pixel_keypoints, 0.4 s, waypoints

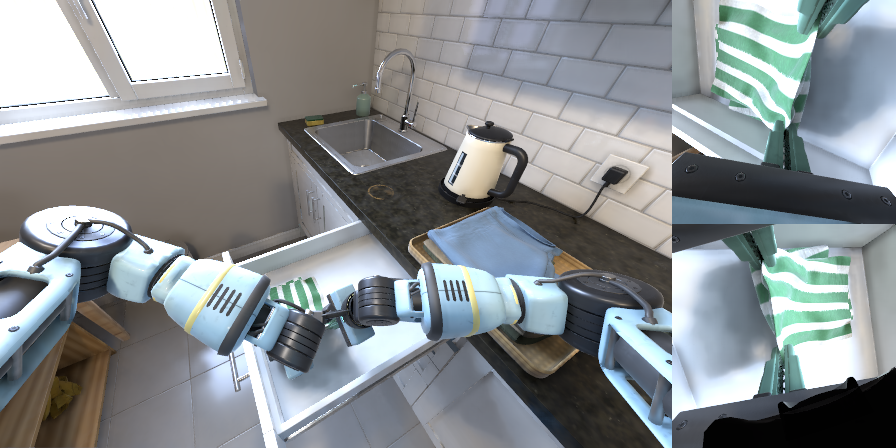R -9 235 590, -39 48 78, -41 -85 32, 4. L -110 268 551, -25 45 86, 40 86 -33, 4. Base. Head 0 42. Camera 1410, 0 -74 -67

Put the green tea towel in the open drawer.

R526654490504676489499656493 L463703488458706493455693488 B500500500
